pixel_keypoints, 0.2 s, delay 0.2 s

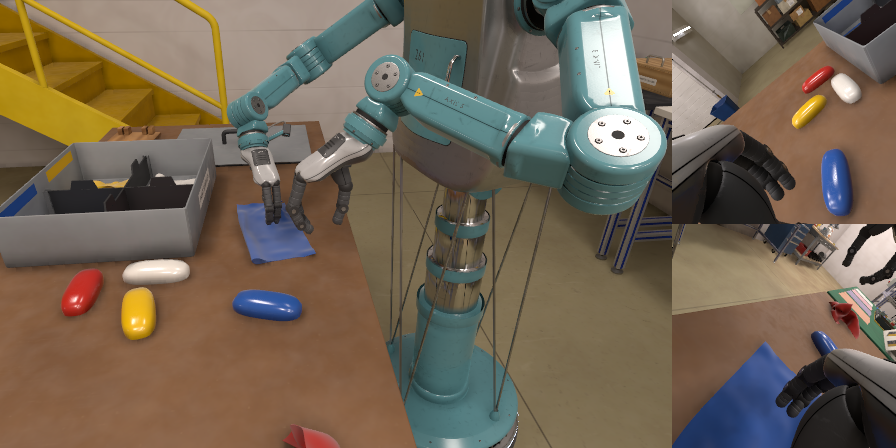R -143 -28 1021, 0 88 48, 32 45 -84, 52, tips 15 13 125, 21 80 125, 4 80 125. L -22 -8 719, 0 88 48, 94 -17 31, 34, tips 15 -22 124, 21 -71 125, 4 -71 125. Base. Camera 510, 0 -88 -48

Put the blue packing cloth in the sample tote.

R431415509431480511438503506t500500500i500500500m500500500 L484380500500487499469495501t500501500m500500500 B500500500
